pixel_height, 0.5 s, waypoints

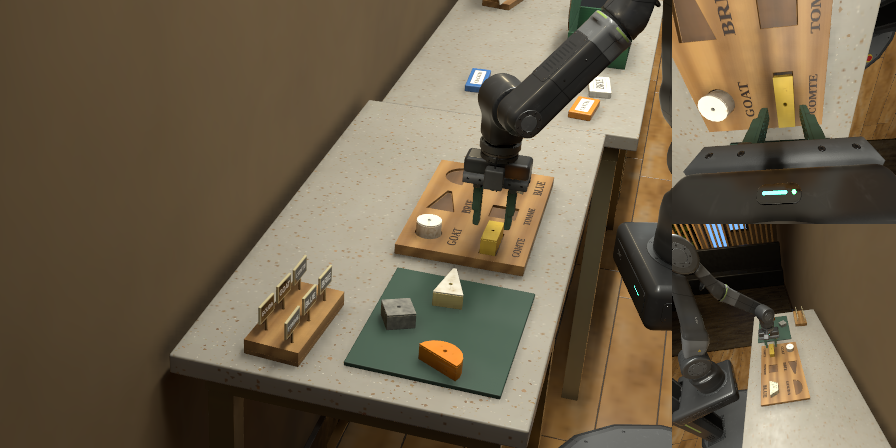R 299 917 1727, 0 100 0, 95 0 -30, 44. Base. Camera 991, 1 48 88, 100 -3 0

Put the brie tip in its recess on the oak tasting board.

R452258078500491500513
